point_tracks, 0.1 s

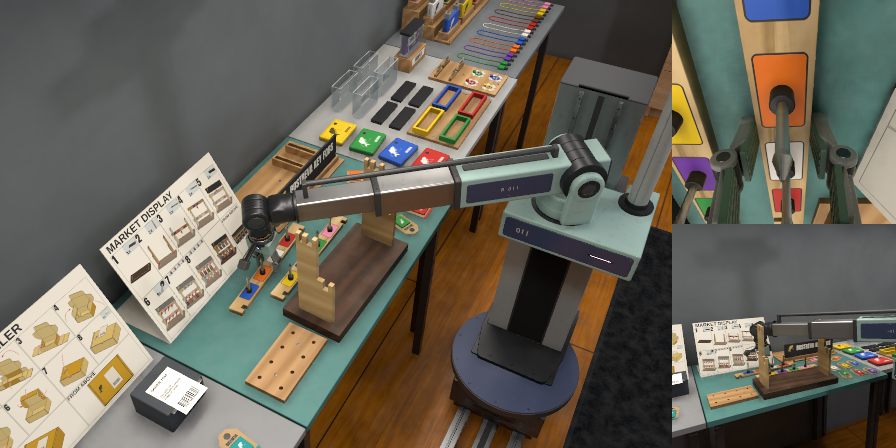R -186 110 1825, 6 61 79, -91 -29 30, 39. Base. Camera 2148, 0 -73 -68
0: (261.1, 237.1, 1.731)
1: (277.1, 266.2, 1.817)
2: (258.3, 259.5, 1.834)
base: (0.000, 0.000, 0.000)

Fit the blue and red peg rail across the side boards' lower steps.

0: (260.5, 232.0, 1.718)
1: (275.0, 261.0, 1.805)
2: (259.5, 255.6, 1.820)
